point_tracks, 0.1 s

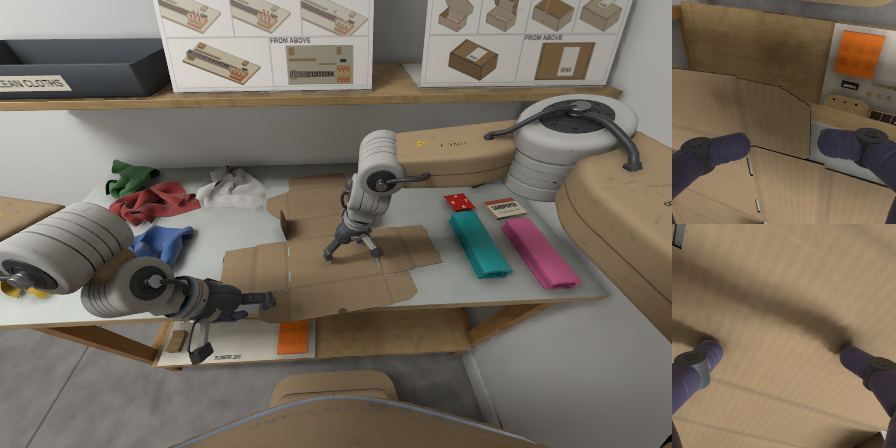R 23 64 595, -14 49 86, -82 42 -38, 80, tips 0 -50 146, 0 47 146. L -163 181 466, 37 44 82, -90 37 21, 40, tips 0 29 130, 0 -28 130. Base. Head -3 49. Camera 1308, 0 -66 -75
0: (353.5, 225.3, 0.492)
1: (358.6, 238.7, 0.614)
2: (328.1, 256.1, 0.576)
3: (0.000, -0.050, 0.146)
4: (0.000, 0.047, 0.146)
10: (208.6, 300.9, 0.368)
11: (244.7, 314.1, 0.472)
12: (268.7, 305.6, 0.460)
13: (0.000, 0.029, 0.130)
14: (0.000, -0.028, 0.130)
base: (0.000, 0.000, 0.000)
head: (-0.051, 0.852)

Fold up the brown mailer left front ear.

0: (353.4, 228.3, 0.501)
1: (361.8, 239.2, 0.627)
2: (324.3, 260.5, 0.580)
3: (0.000, -0.058, 0.146)
4: (0.000, 0.063, 0.147)
10: (208.6, 300.5, 0.368)
11: (244.6, 313.9, 0.473)
12: (268.9, 305.3, 0.460)
